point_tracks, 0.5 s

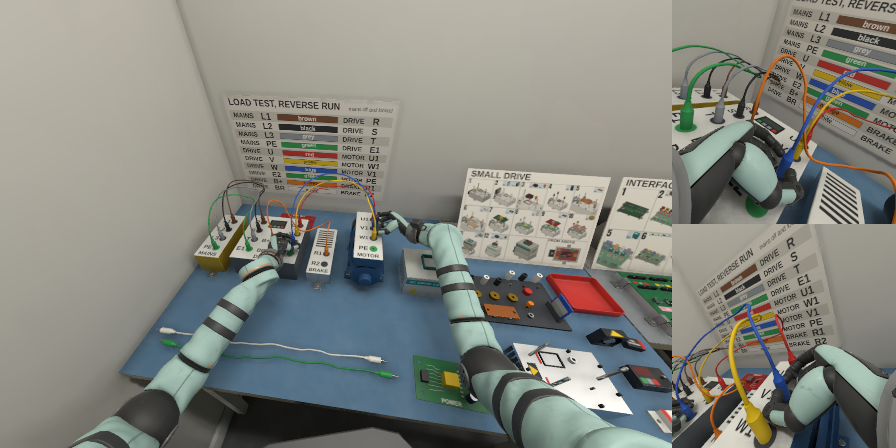R 108 6 681, -92 26 30, 3 -70 71, 7, tips 18 25 88, 15 50 91, 6 38 53. L -129 49 707, 66 -10 75, 70 45 -56, 10, tips 15 -23 90, 15 -56 91, 5 -36 62. Base. Head -7 36. Camera 602, 1 -75 -66
0: (410.7, 214.3, 0.645)
1: (370.8, 228.1, 0.671)
2: (370.1, 221.9, 0.691)
3: (0.018, 0.025, 0.088)
4: (0.015, 0.050, 0.091)
5: (0.006, 0.038, 0.053)
10: (259.6, 245.3, 0.618)
11: (297.0, 241.0, 0.699)
12: (291.3, 236.3, 0.716)
13: (0.015, -0.023, 0.090)
14: (0.015, -0.056, 0.091)
15: (0.005, -0.036, 0.062)
base: (0.000, 0.000, 0.000)
head: (-0.121, 0.620)

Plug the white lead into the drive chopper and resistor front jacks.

0: (432.8, 222.2, 0.569)
1: (387.9, 239.1, 0.608)
2: (387.0, 230.4, 0.629)
3: (0.015, 0.023, 0.091)
4: (0.014, 0.056, 0.092)
5: (0.006, 0.036, 0.061)
10: (237.2, 253.8, 0.529)
11: (280.3, 256.4, 0.618)
12: (274.0, 251.3, 0.635)
14: (0.014, -0.055, 0.091)
